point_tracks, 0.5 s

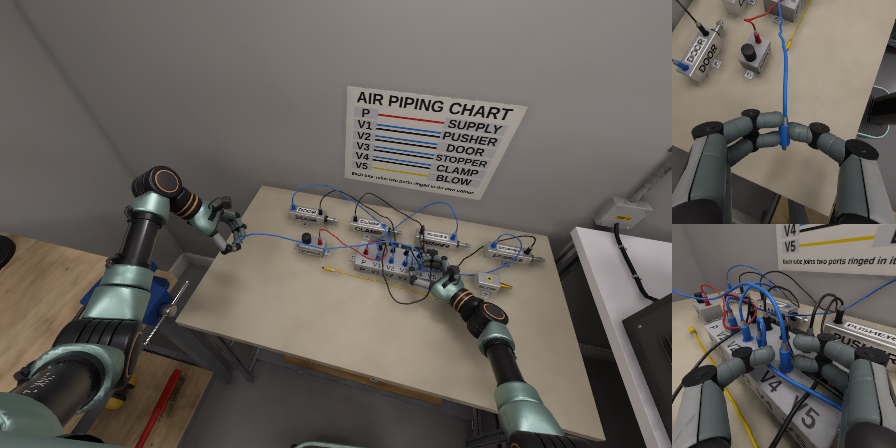R 239 110 846, -49 -51 71, 87 -38 32, 17, tips 0 -18 130, 12 17 131, -12 16 130. L -245 43 756, 52 51 68, 11 75 -65, 3, tips 0 11 128, 12 -9 130, -12 -10 130. Base. Camera 769, 0 -66 -75
0: (448.6, 288.4, 0.761)
1: (412.1, 263.6, 0.840)
2: (421.9, 258.2, 0.852)
3: (0.000, -0.018, 0.130)
4: (0.012, 0.017, 0.131)
5: (-0.012, 0.016, 0.130)
10: (202.6, 215.1, 0.675)
11: (240.5, 243.2, 0.749)
12: (241.4, 236.1, 0.764)
13: (0.000, 0.011, 0.128)
14: (0.012, -0.009, 0.130)
15: (-0.012, -0.010, 0.130)
base: (0.000, 0.000, 0.000)

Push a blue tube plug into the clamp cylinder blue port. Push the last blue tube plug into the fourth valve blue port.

0: (449.6, 287.3, 0.757)
1: (413.2, 262.3, 0.836)
2: (422.3, 257.3, 0.847)
3: (0.000, -0.015, 0.130)
4: (0.012, 0.013, 0.131)
5: (-0.012, 0.014, 0.131)
10: (202.8, 215.0, 0.675)
11: (240.8, 242.7, 0.750)
12: (241.5, 236.6, 0.763)
13: (0.000, -0.004, 0.118)
14: (0.012, 0.004, 0.122)
15: (-0.012, 0.004, 0.122)
